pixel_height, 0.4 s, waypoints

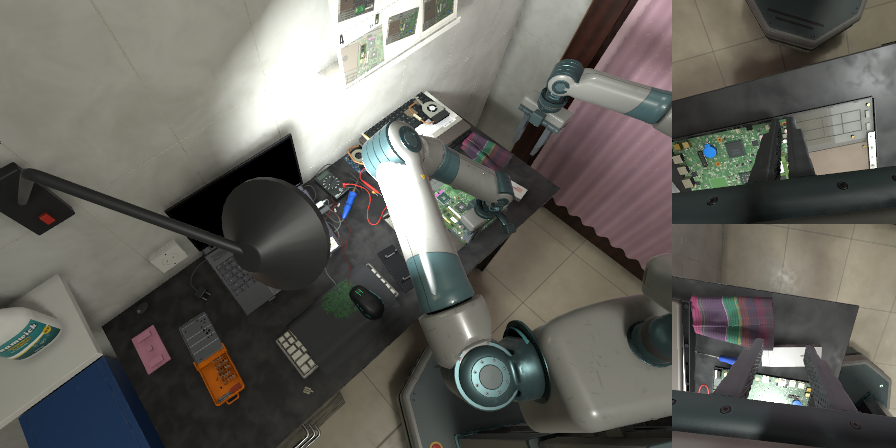R 542 984 790, -1 100 0, 64 0 -77, 56. L 350 1080 521, -1 100 0, -83 -1 -56, 9. Base. Camera 1131, -5 88 47, 100 5 0

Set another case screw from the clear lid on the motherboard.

R525143147 L465236058501496500501 B500500500
